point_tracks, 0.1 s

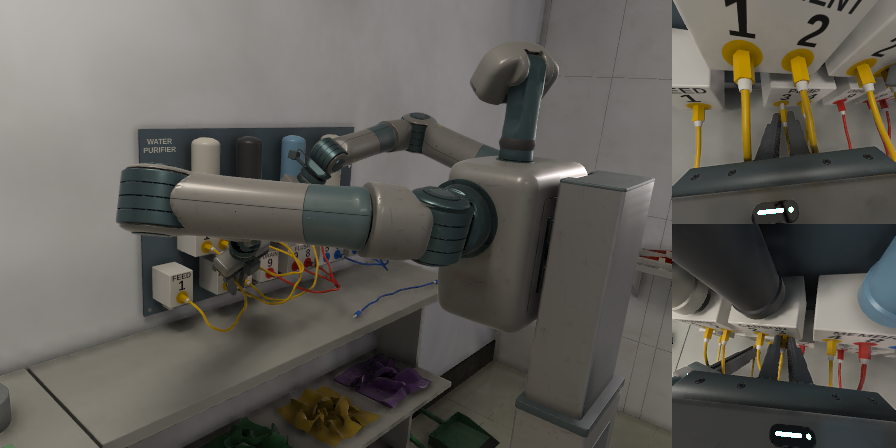R -173 23 1367, -60 74 31, 60 16 78, 14. L -248 154 1297, -25 59 77, 66 -48 58, 13. Camera 590, 6 -97 -25
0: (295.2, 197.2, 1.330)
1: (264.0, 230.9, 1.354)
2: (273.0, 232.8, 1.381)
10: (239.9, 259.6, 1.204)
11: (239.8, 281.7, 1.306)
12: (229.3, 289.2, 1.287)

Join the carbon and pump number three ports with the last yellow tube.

0: (295.1, 197.4, 1.330)
1: (265.7, 231.5, 1.359)
2: (271.0, 232.6, 1.375)
10: (237.6, 258.7, 1.210)
11: (235.3, 282.1, 1.308)
12: (229.0, 286.4, 1.297)
